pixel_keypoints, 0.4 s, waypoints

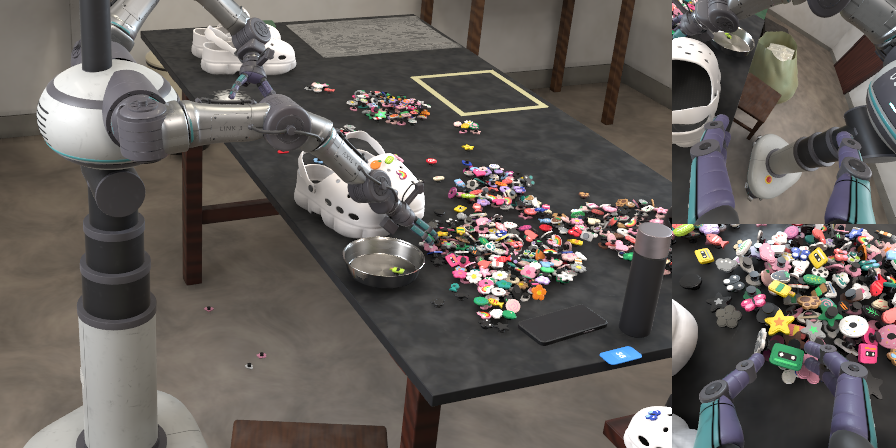R 173 22 2158, 65 53 55, 48 28 -83, 32, tips 0 -22 96, 8 22 97, -8 22 97. L -163 -242 2225, 7 85 -53, -83 -24 -50, 83, tips 0 50 96, 8 -49 97, -8 -49 97. Camera 1004, 6 -89 -45

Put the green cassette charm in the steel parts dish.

R551465499584510498596521500t500501500i500498501m500498501 L416248500
